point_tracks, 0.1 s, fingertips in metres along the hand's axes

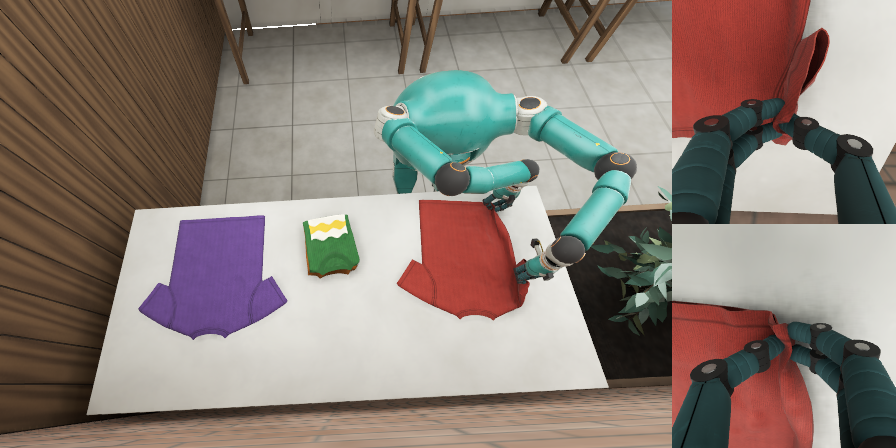R 592 -65 1278, -4 44 90, 100 -2 6, 2, tips 0 -8 142, 12 11 144, -12 11 144. L 607 172 1082, 3 45 89, 100 -5 -1, 0, tips 0 3 141, 12 -7 144, -12 -7 144. Base. Camera 1963, -4 -43 -90
0: (507.3, 189.0, 1.170)
1: (488.6, 205.9, 1.277)
2: (494.1, 205.8, 1.278)
3 thumb: (0.000, -0.008, 0.142)
4 index: (0.012, 0.011, 0.144)
5 middle: (-0.012, 0.011, 0.144)
10: (543.7, 263.9, 0.974)
11: (527.3, 276.5, 1.081)
12: (521.1, 276.8, 1.082)
13 thumb: (0.000, 0.003, 0.141)
14 index: (0.012, -0.007, 0.144)
15 middle: (-0.012, -0.007, 0.144)
base: (0.000, 0.000, 0.000)

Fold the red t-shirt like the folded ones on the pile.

0: (506.6, 189.0, 1.170)
1: (488.2, 206.0, 1.277)
2: (493.3, 205.9, 1.278)
3 thumb: (0.000, -0.002, 0.140)
4 index: (0.012, 0.006, 0.143)
5 middle: (-0.012, 0.006, 0.143)
10: (543.8, 263.9, 0.974)
11: (527.3, 276.5, 1.081)
12: (521.1, 276.9, 1.081)
13 thumb: (0.000, -0.018, 0.127)
14 index: (0.012, 0.012, 0.134)
15 middle: (-0.012, 0.012, 0.134)
